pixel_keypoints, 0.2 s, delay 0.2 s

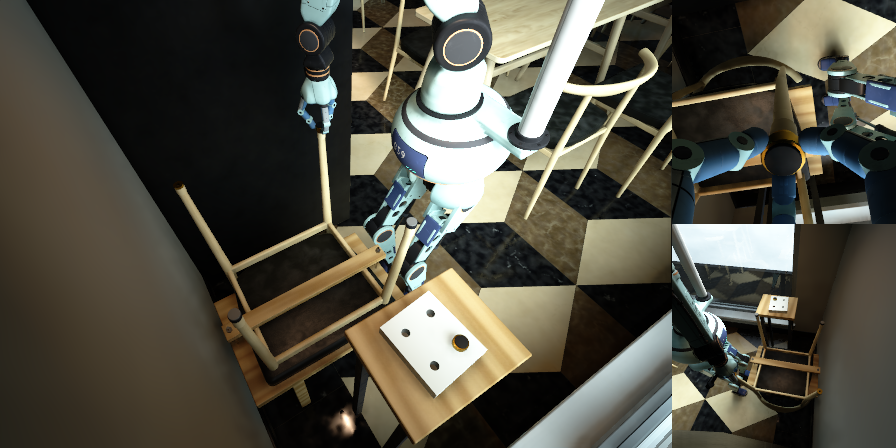R -43 -281 1017, 1 61 79, 99 12 -11, 26, tips 0 -21 146, 18 10 146, -19 11 146. Base. Camera 740, -2 -61 -79

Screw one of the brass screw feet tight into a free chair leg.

R482293500475355490492347510t500497500i502502500m498501500 B500500500
